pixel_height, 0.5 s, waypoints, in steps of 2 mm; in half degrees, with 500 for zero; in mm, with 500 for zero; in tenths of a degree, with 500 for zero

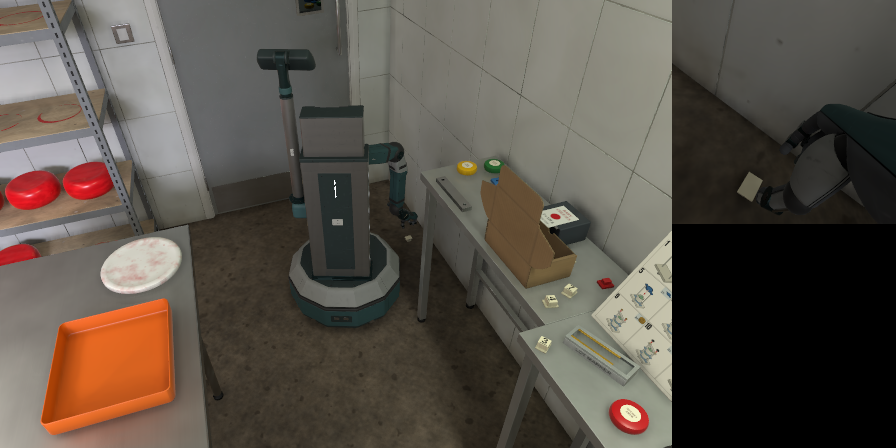R 313 1771 2149, -9 98 20, 93 1 37, 30, tips 15 15 124, 15 78 125, 6 44 74. Base. Camera 1896, -4 63 78, 100 6 0

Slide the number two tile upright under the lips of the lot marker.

R408234025501501499500t500500500i500500500m500500500
